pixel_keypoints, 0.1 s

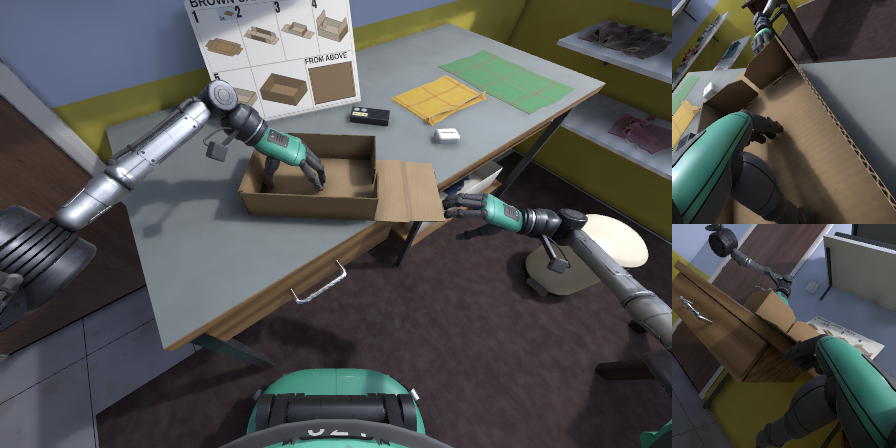R 284 3 601, -71 22 67, -65 -56 -51, 92, tips 15 -7 124, 21 100 126, 4 100 125, -13 101 122, -27 99 105. L -96 -91 574, 3 56 83, -100 -1 4, 96, tips 16 10 122, 21 -106 124, 4 -107 126, -13 -107 121, -28 -104 102. Base. Head 0 44. Camera 1218, 0 -56 -83

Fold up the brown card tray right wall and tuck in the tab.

R666481500t500501500i500500500m500500500r500499500l499501500 L449382513434443509483445510t502498500i500499499m500503500r500500500l500500500 B500500500
